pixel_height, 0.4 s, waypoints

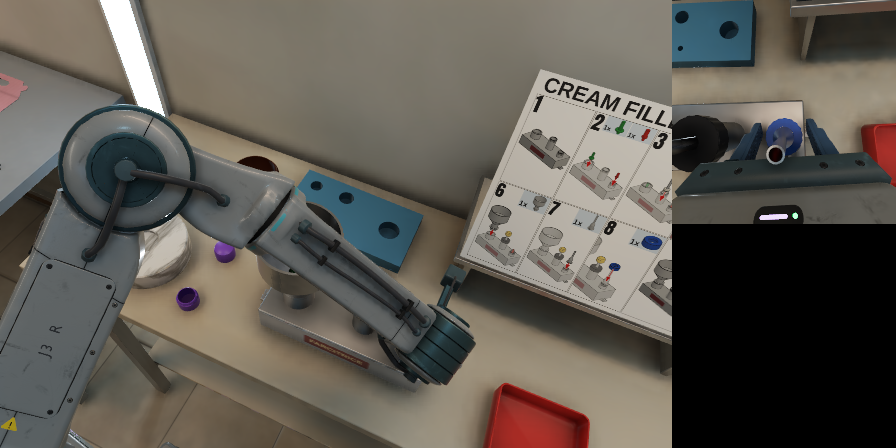R 172 678 286, 15 89 43, 94 1 -35, 62. Camera 765, 5 81 59, 100 -6 0

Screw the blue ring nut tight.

R416340097501500499500
